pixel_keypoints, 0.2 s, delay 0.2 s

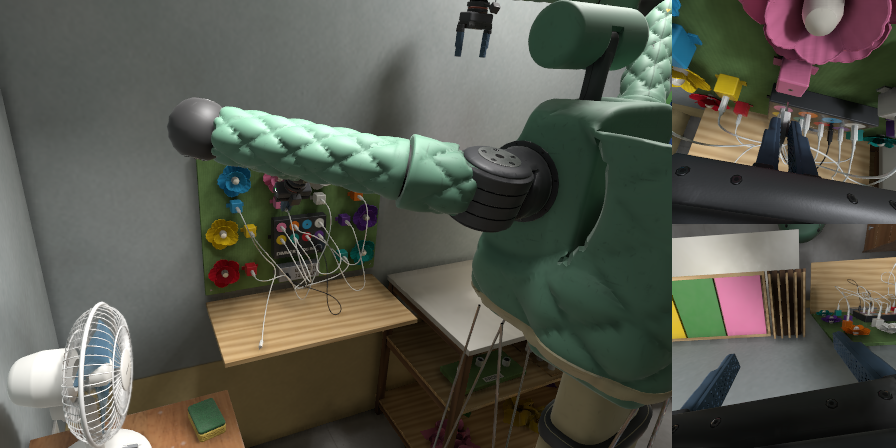R 444 -562 1474, -5 92 38, -83 17 -53, 110. L -167 -57 1491, -30 51 81, 91 -12 41, 10. Base. Camera 906, 5 -92 -38

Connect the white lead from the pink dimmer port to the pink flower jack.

R639185499646245499619244499 L457441501452471500446473503 B500500500
